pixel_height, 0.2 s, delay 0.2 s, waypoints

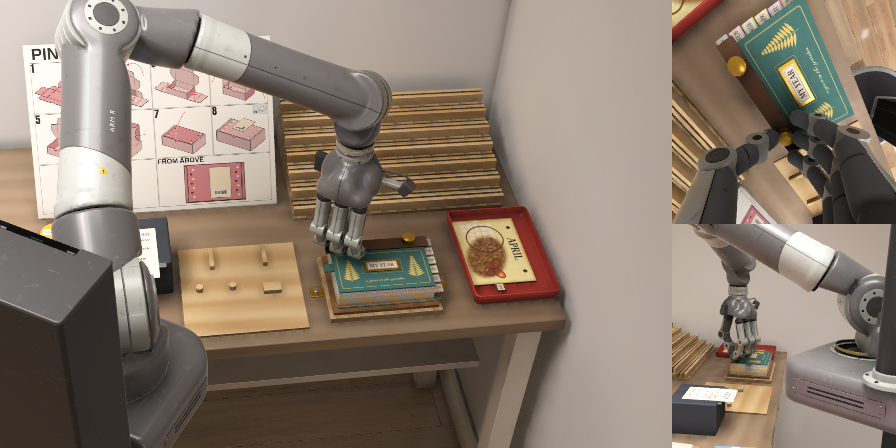R 100 1276 1351, 0 100 0, -41 0 -91, 17, tips 0 -19 175, 30 16 178, 0 21 179, -30 16 178. Base. Camera 1363, 4 68 73, 100 -6 0

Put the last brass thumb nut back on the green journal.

R345235083500468501507t500497500i500504500m500505500r500505500 B500500500
